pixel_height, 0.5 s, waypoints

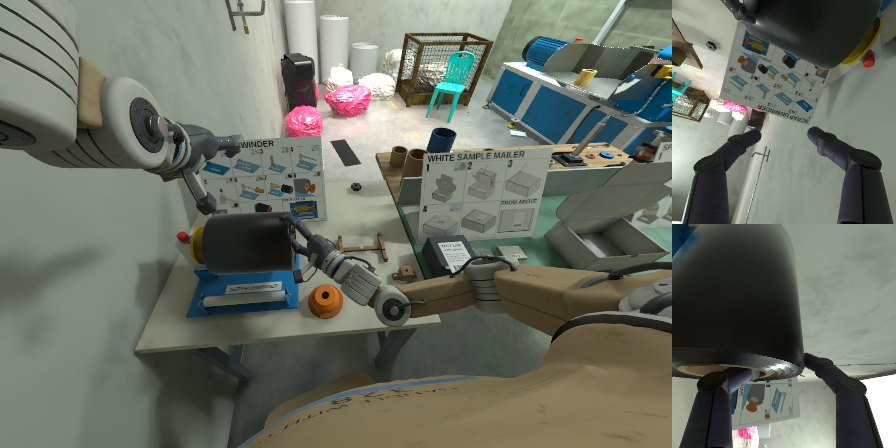R -127 421 375, -77 -4 64, 6 -100 1, 34, tips 0 -25 146, 0 26 146. L -222 218 352, -18 61 77, -88 25 -41, 53, tips 0 35 146, 0 -34 146. Base. Head -21 47. Camera 623, 0 74 68, 100 0 0

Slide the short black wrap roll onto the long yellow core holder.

R270227204500500501485t500526489i500462483 L210160405500500500501t500501500i500500500 B500500500 E500500
